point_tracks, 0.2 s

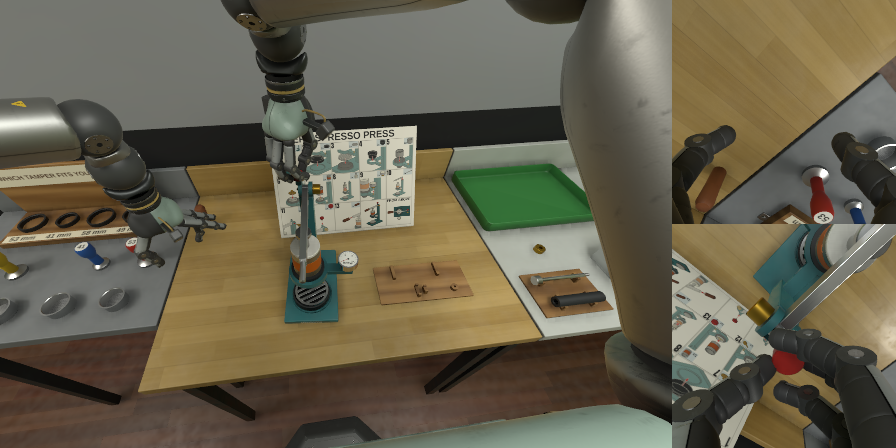R -79 -108 534, 0 67 74, -60 59 -53, 18, tips 0 -15 143, 23 -1 142, 0 21 147, -23 -3 141. L -362 56 615, -1 65 76, -69 55 -48, 74, tips 0 47 145, 23 -102 129, 0 -45 146, -23 -101 131. Base. Camera 642, 0 -67 -74
0: (287.9, 110.2, 0.445)
1: (302.1, 164.7, 0.544)
2: (289.3, 173.8, 0.524)
3: (0.000, -0.015, 0.143)
4: (0.023, -0.001, 0.142)
5: (0.000, 0.021, 0.147)
6: (-0.023, -0.003, 0.141)
10: (151.4, 212.1, 0.523)
11: (157.5, 260.0, 0.592)
12: (197.2, 235.7, 0.637)
13: (0.000, 0.047, 0.145)
14: (0.023, -0.102, 0.129)
15: (0.000, -0.045, 0.146)
16: (-0.023, -0.101, 0.131)
base: (0.000, 0.000, 0.000)

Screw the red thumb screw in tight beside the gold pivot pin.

0: (288.3, 109.3, 0.444)
1: (301.3, 167.1, 0.537)
2: (290.7, 169.9, 0.530)
3: (0.000, 0.004, 0.134)
4: (0.023, -0.001, 0.143)
5: (0.000, 0.001, 0.140)
10: (151.0, 212.3, 0.523)
11: (157.1, 260.3, 0.591)
12: (196.9, 235.8, 0.637)
14: (0.023, -0.103, 0.129)
15: (0.000, -0.046, 0.146)
16: (-0.023, -0.103, 0.128)
